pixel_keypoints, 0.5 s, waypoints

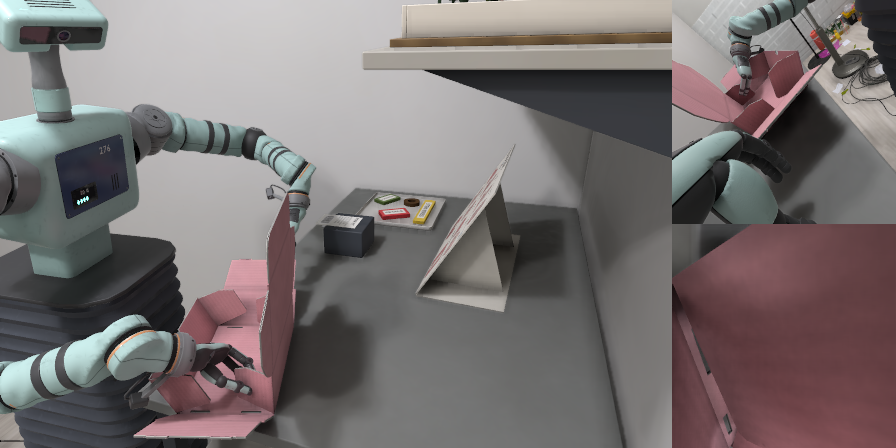R -140 263 783, 80 60 1, 22 -30 93, 0, tips 15 29 103, 17 39 103, 4 37 101. L -111 76 1154, 2 92 39, 11 -39 91, 48, tips 12 -9 105, 18 -69 105, 4 -69 105. Base. Camera 578, -3 -92 -39

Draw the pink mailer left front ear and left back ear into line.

R360667516413739512418728511t505532482i498478485m501490493 L435433457448498457442515461t500498500i500501500m500502500 B500500500
